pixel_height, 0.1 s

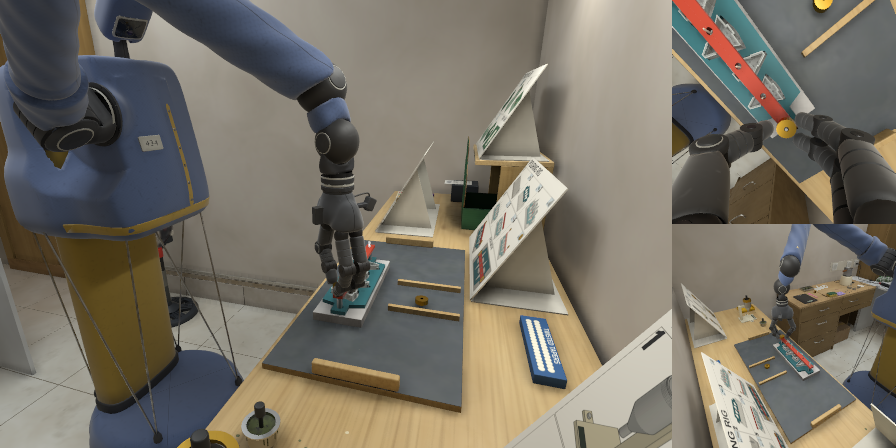R 0 330 665, 0 100 1, 51 1 -86, 26, tips 0 -25 176, 15 23 178, -15 23 178. Base. Camera 428, 0 31 95, 100 2 0

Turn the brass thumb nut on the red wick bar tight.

R338279098500500500491t500504500i500495500m500495500 B500500500
